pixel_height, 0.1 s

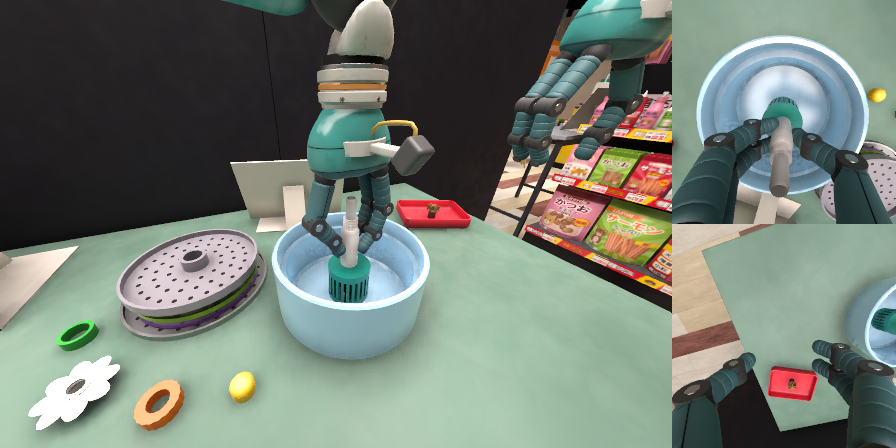R 268 55 276, 0 100 0, -98 0 -19, 62, tips 0 -40 146, 12 39 147, -12 39 147. L 15 156 228, 1 100 0, -82 1 -57, 11, tips 0 15 145, 12 -13 146, -12 -13 146. Base. Head -11 30. Camera 251, 0 50 87, 100 0 0

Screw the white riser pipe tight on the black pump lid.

R560147195500500500501t500500500i500500500m500501500 L347240095500500500502t500502500i500498500m500498500 B500500500 E501500
